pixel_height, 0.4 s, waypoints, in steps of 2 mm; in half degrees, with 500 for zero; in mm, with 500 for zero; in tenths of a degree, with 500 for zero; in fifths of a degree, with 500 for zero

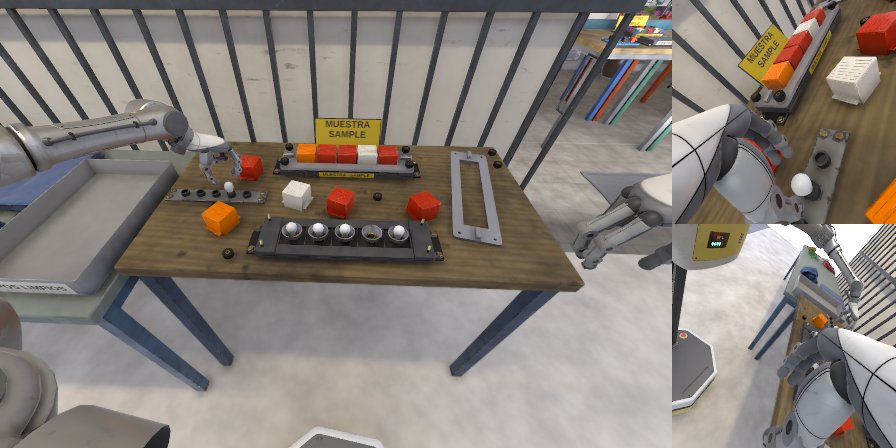R 381 297 218, 0 100 0, -98 0 18, 59, tips 12 13 134, 26 88 135, 7 88 135, -11 44 71. L -322 478 649, 1 100 0, -68 0 -73, 47, tips 13 -19 134, 26 -82 135, 7 -82 135, -11 -43 71. Base. Head 11 46. Camera 1409, 0 72 69, 100 0 0

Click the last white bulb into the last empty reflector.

R620258556500500500499t500499500i500500500m500500500r499500500 L226178460500500500494t501496500i500505500m500504500r500500499 B500500500
